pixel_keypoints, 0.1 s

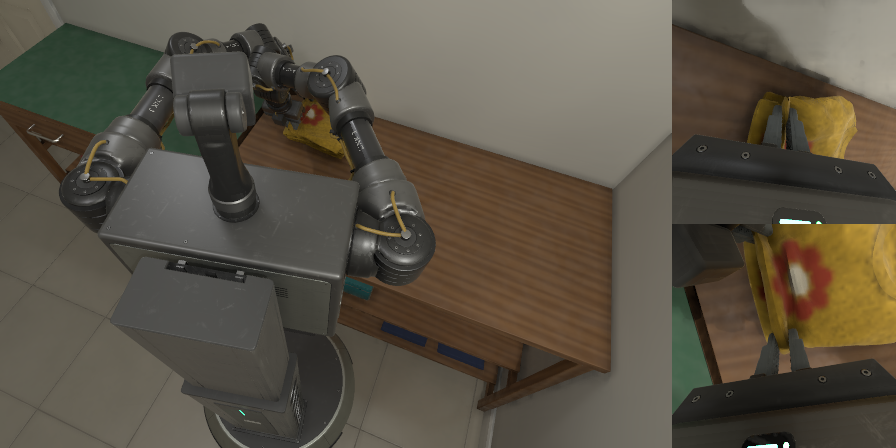R -136 -308 1227, 14 23 96, 93 30 -21, 15. L -90 -414 1300, 43 30 85, 88 9 -47, 8. Base. Camera 942, 4 -54 -84

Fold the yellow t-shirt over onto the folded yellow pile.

R444319500448347501460352499 L452275500476309498465309502 B500500500
